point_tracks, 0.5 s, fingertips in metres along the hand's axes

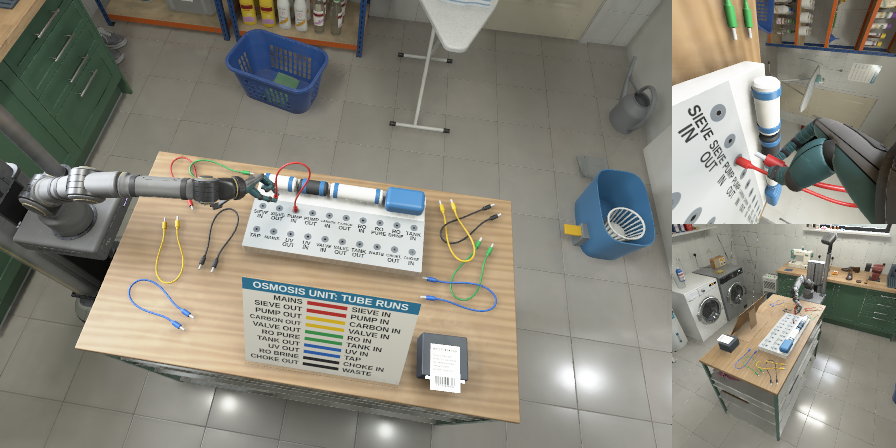R -181 -83 1230, 72 50 48, 28 -85 45, 3, tips 12 27 104, 13 47 105, 5 38 53. Base. Camera 1191, 2 -45 -89
0: (240.3, 172.5, 1.172)
1: (272.7, 198.2, 1.225)
2: (275.4, 191.9, 1.235)
3 thumb: (0.012, 0.027, 0.104)
4 index: (0.013, 0.047, 0.105)
5 middle: (0.005, 0.038, 0.053)
base: (0.000, 0.000, 0.000)

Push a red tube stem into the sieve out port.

0: (244.1, 179.6, 1.207)
1: (275.8, 203.9, 1.259)
2: (278.1, 198.4, 1.268)
3 thumb: (0.015, 0.050, 0.095)
4 index: (0.017, 0.028, 0.095)
5 middle: (0.005, 0.038, 0.054)
